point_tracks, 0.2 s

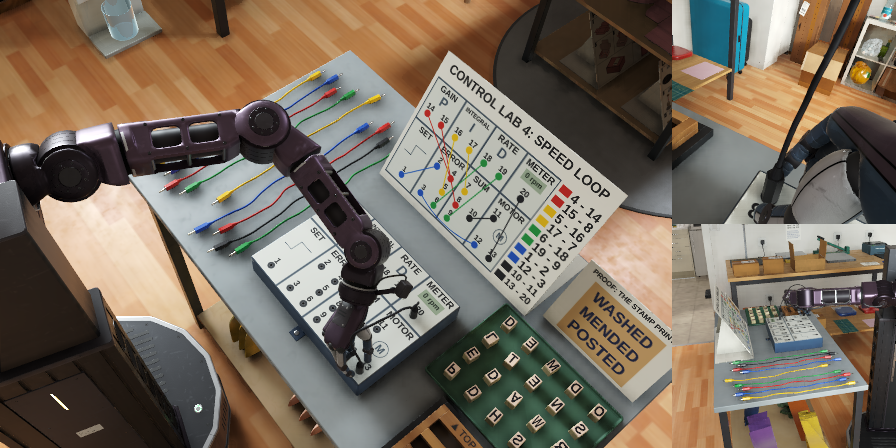R 38 237 1149, 28 80 53, -73 54 -42, 14, tips 13 21 104, 13 58 105, 5 36 59, -9 34 52, -18 33 47. Base. Camera 1170, 1 -53 -85
0: (337.7, 311.8, 1.086)
1: (364.8, 357.5, 1.157)
2: (350.4, 370.1, 1.142)
3: (0.013, 0.021, 0.104)
4: (0.013, 0.058, 0.105)
5: (0.005, 0.036, 0.059)
6: (-0.009, 0.034, 0.052)
7: (-0.018, 0.033, 0.047)
base: (0.000, 0.000, 0.000)

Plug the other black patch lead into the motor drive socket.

0: (334.4, 306.8, 1.076)
1: (363.0, 351.9, 1.148)
2: (348.7, 364.7, 1.134)
5: (0.005, 0.037, 0.061)
6: (-0.009, 0.035, 0.053)
7: (-0.018, 0.033, 0.048)
